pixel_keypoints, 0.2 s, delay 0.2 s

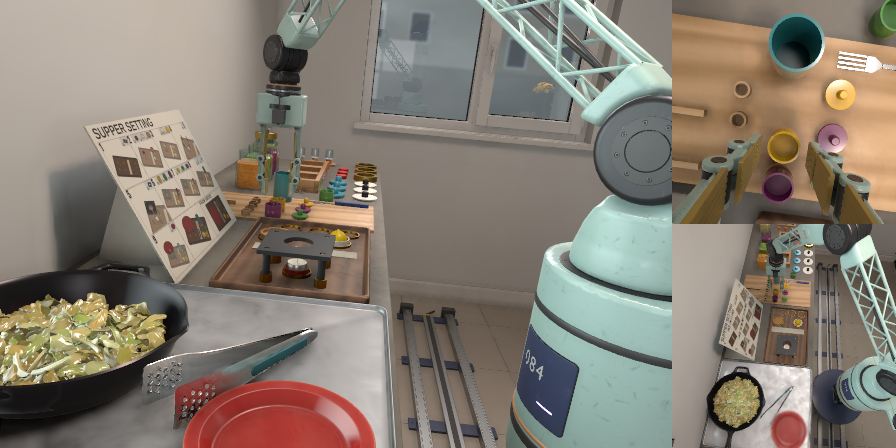R -155 -102 1382, -9 96 28, 99 10 -3, 58. Base. Camera 385, 9 -96 -28

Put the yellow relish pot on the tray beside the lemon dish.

R444382502427447503456451503 B500500500
